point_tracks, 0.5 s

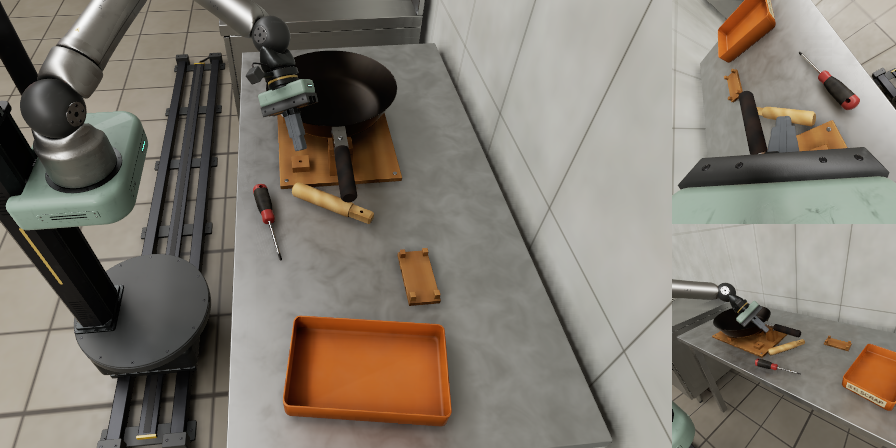R -75 -165 1027, 25 96 13, -87 16 46, 0. Base. Camera 801, 0 -65 -76
0: (283.7, 86.1, 1.011)
1: (302.9, 142.4, 1.022)
2: (294.9, 144.7, 1.031)
base: (0.000, 0.000, 0.000)

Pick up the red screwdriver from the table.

0: (262.9, 94.5, 1.021)
1: (293.2, 147.7, 1.029)
2: (260.1, 155.6, 1.040)
